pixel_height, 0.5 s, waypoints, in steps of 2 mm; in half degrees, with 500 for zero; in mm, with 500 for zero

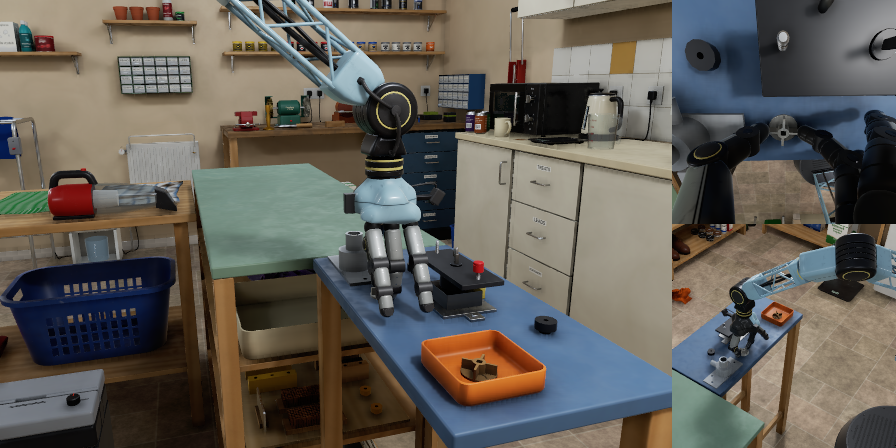R 74 319 842, 0 100 -2, 22 -2 -98, 37, tips 0 -32 176, 30 109 169, 0 28 178, -30 109 169. Camera 1204, 0 25 97, 100 2 0

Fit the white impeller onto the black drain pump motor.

R388245474499487500485t500510497i500488506m500485496r500498501
